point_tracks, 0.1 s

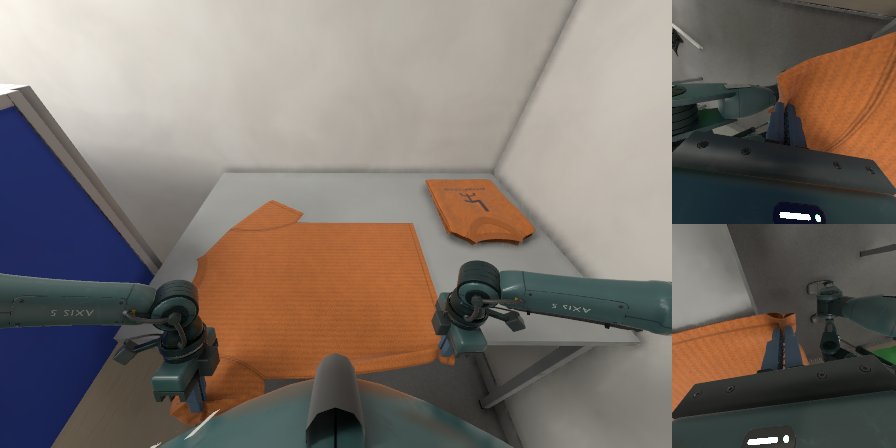R 236 268 532, 0 81 59, -1 59 -81, 4. L -252 325 451, 0 95 31, 0 -31 95, 3. Base. Head 0 42. Camera 590, 0 -74 -67
0: (461.4, 314.5, 0.462)
1: (442.6, 342.1, 0.542)
2: (446.6, 353.2, 0.522)
10: (185.3, 348.1, 0.415)
11: (200.5, 394.3, 0.463)
12: (193.7, 406.9, 0.440)
base: (0.000, 0.000, 0.000)
head: (-0.001, 0.735)

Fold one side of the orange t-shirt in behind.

0: (461.7, 309.4, 0.460)
1: (443.6, 339.9, 0.537)
2: (447.1, 349.3, 0.520)
10: (181.4, 340.2, 0.404)
11: (197.3, 388.5, 0.452)
12: (191.2, 399.4, 0.432)
